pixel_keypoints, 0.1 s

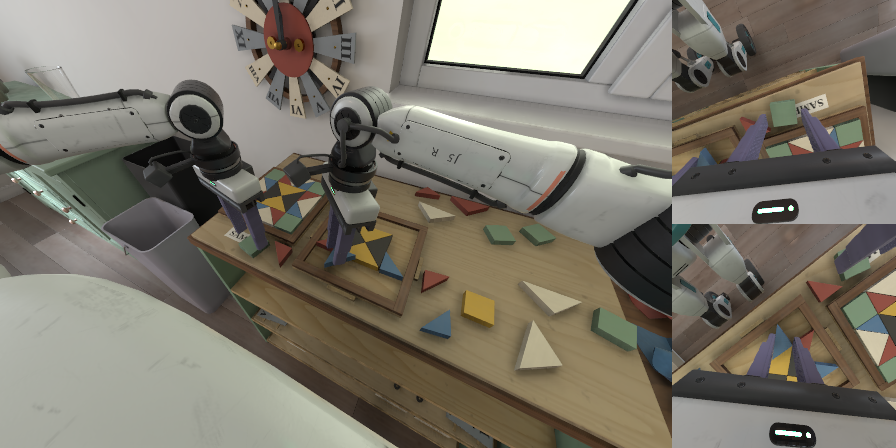R 0 54 453, -12 71 69, -32 -69 65, 33. L -187 23 492, 0 69 73, -78 -45 43, 63. Base. Head 27 46. Camera 425, 0 -69 -72

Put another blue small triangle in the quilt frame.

R508472510503552513496527503 L397456518404506514427532515 B500500500 E501500
